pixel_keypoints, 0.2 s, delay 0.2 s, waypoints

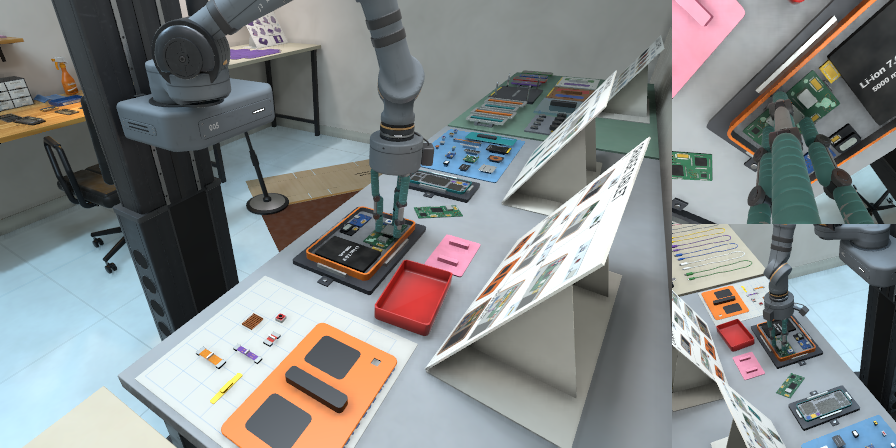R 117 3 851, 2 85 52, -55 44 -71, 33. Base. Camera 488, -2 -85 -52

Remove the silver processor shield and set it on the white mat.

R556423496555497483551503511 B500499500
